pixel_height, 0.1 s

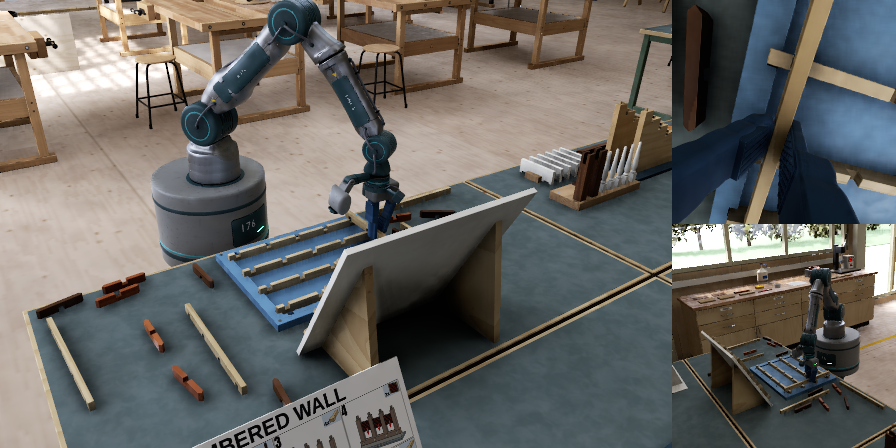R 104 793 1430, -3 100 -2, -84 -4 -54, 11. Base. Camera 825, 0 47 88, 100 0 0

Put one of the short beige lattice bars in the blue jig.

R373233026500500500489 B500500500
